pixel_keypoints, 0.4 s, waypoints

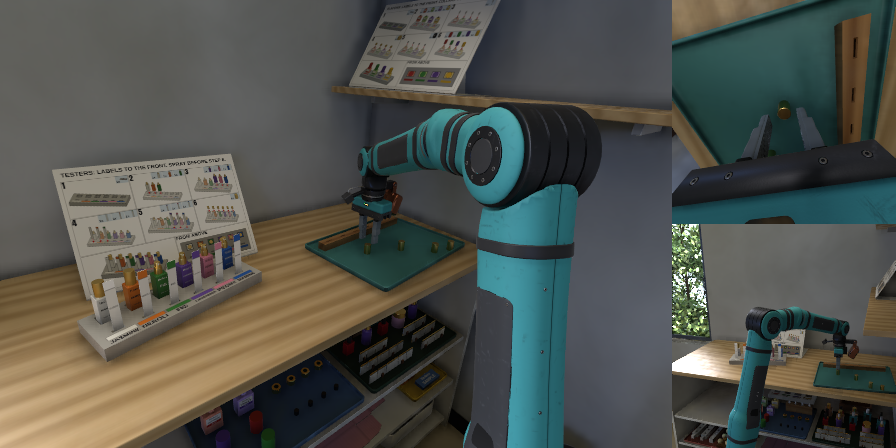R 96 38 1036, -5 92 39, -70 -31 65, 36. Camera 488, 5 -92 -38

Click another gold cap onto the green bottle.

R534471509
